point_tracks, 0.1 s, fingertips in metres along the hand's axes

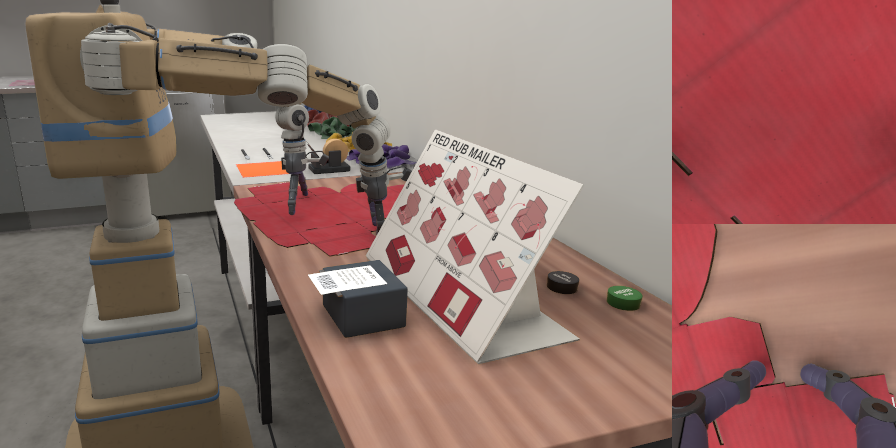R 98 5 1365, 10 82 56, 14 55 -83, 27, tips 0 -23 146, 0 21 146. L -97 -46 1541, 6 96 28, -11 28 -95, 126, tips 0 102 127, 0 -102 128. Base. Camera 502, 0 -94 -35
0: (373.4, 180.8, 1.297)
1: (374.6, 219.5, 1.384)
2: (378.6, 230.5, 1.345)
3 thumb: (0.000, -0.023, 0.146)
4 index: (0.000, 0.021, 0.146)
10: (294.7, 161.0, 1.508)
11: (293.5, 213.0, 1.472)
12: (302.9, 199.0, 1.611)
13 thumb: (0.000, 0.102, 0.127)
14 index: (0.000, -0.102, 0.128)
base: (0.000, 0.000, 0.000)

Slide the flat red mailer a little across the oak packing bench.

0: (369.2, 182.6, 1.293)
1: (370.6, 221.3, 1.380)
2: (374.4, 232.6, 1.341)
4 index: (0.000, 0.022, 0.147)
10: (294.6, 161.6, 1.510)
11: (293.2, 213.3, 1.471)
12: (302.6, 200.2, 1.611)
14 index: (0.000, -0.099, 0.131)
